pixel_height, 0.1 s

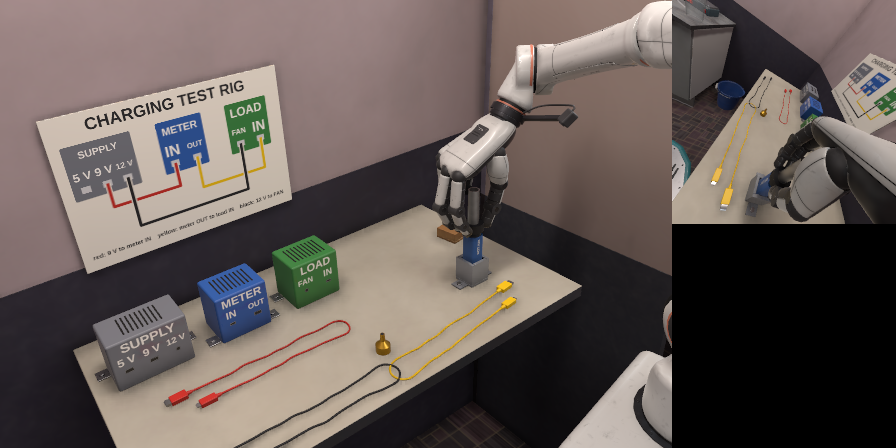R 213 559 982, 1 100 -1, -93 1 -36, 29, tips 21 40 177, 34 89 178, 9 90 178, -14 57 91, -30 56 82. Camera 689, -4 48 87, 100 8 0

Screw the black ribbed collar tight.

R472221131502541500485t502519495i498491497m500489496r500500496l501501496
